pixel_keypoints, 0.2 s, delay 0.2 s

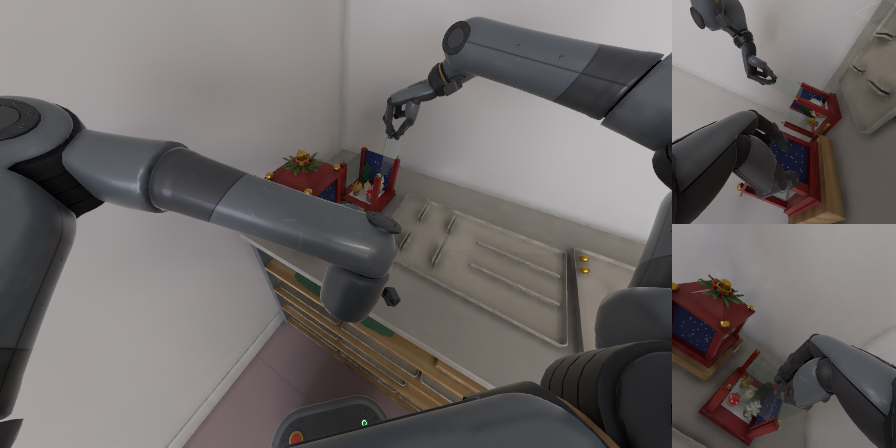R 155 -239 591, -8 64 76, -82 -48 31, 0, tips 16 40 123, 24 54 125, 6 54 124, -14 42 56. L 10 13 499, -32 12 94, -34 91 -23, 17, tips 17 -23 124, 25 -69 125, 6 -44 75, -13 -40 67. Base. Camera 516, 0 -69 -72

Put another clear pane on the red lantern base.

R572295516t503520492i499486494m500493496r500500500 L527497499502516501506498498t500500499i500500500m500500500r500501500 B500500500
